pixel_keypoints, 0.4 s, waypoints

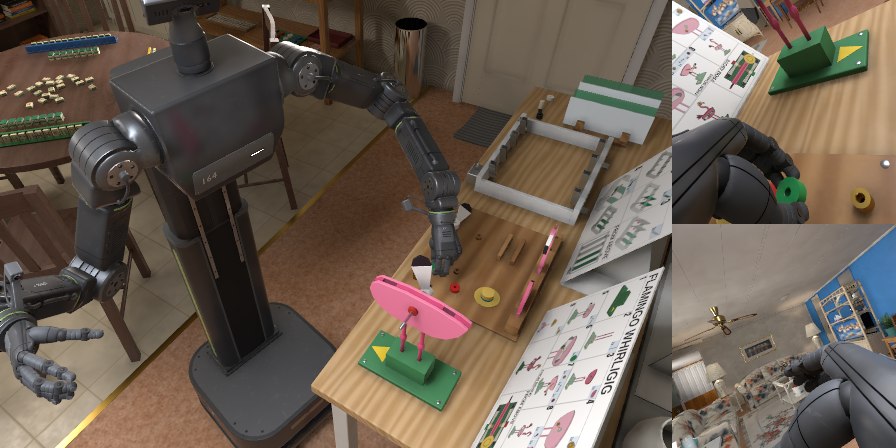R -349 181 689, 98 14 13, 6 40 -91, 81, tips 13 -10 103, 18 89 104, 3 90 105, -11 90 102, -24 88 86. L 242 105 1206, -2 73 69, -16 -68 72, 17, tips 12 -23 105, 20 -52 105, 5 -53 105, -9 -35 48, -18 -35 43. Base. Camera 981, -4 -71 -70

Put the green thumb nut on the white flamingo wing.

R156680500261662500233732500 L619502474596555461601565471t501488497i499504498m500507497r500500500l500500500
